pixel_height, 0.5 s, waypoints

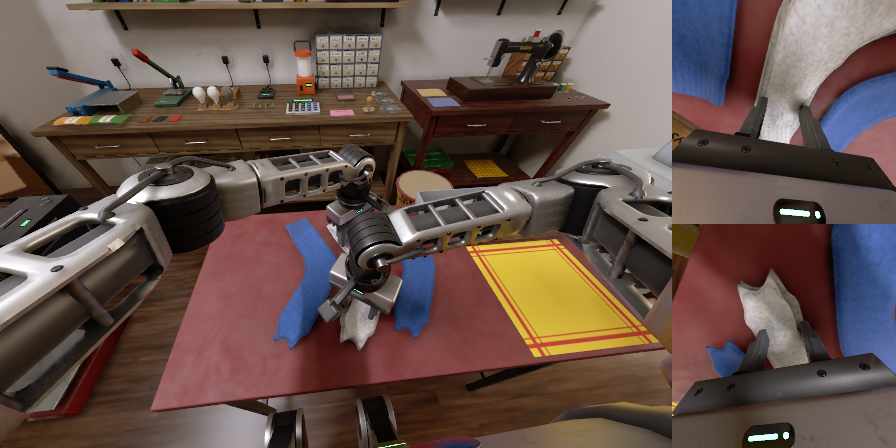R 47 440 189, -1 100 0, -88 -1 48, 44. L 36 440 373, 0 100 0, -78 0 -63, 45. Base. Camera 457, 0 73 69, 100 0 0

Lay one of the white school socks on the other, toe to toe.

R364298044500500500503 L349228045500500500501 B500500500
